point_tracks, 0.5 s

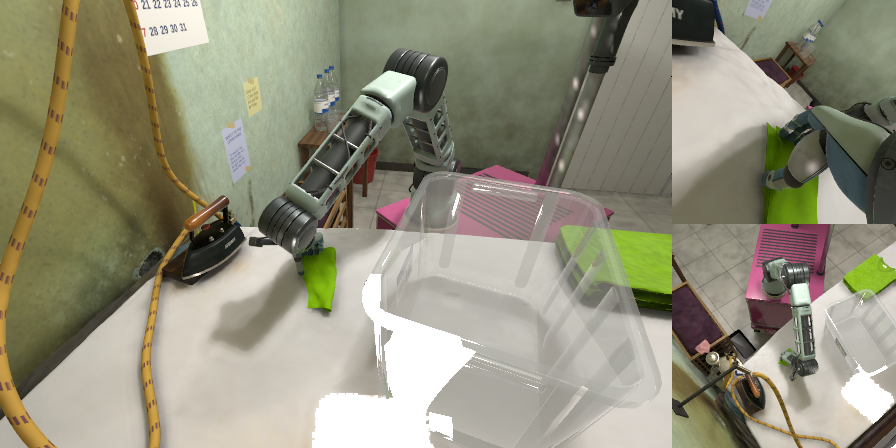R -76 87 786, 4 80 60, 12 -60 79, 52, tips 12 7 105, 18 71 105, 4 73 105, -11 71 102, -23 73 92. Camera 1327, -3 -82 -57
0: (297.3, 219.0, 0.714)
1: (299.7, 270.7, 0.758)
2: (305.7, 249.6, 0.814)
3: (0.012, 0.007, 0.105)
4: (0.018, 0.071, 0.105)
5: (0.004, 0.073, 0.105)
6: (-0.011, 0.071, 0.102)
7: (-0.023, 0.073, 0.092)

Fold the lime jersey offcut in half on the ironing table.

0: (296.6, 220.2, 0.714)
1: (300.6, 268.4, 0.766)
2: (303.2, 253.4, 0.807)
3: (0.013, 0.021, 0.104)
4: (0.018, 0.063, 0.105)
5: (0.004, 0.066, 0.105)
6: (-0.011, 0.063, 0.102)
7: (-0.023, 0.065, 0.092)
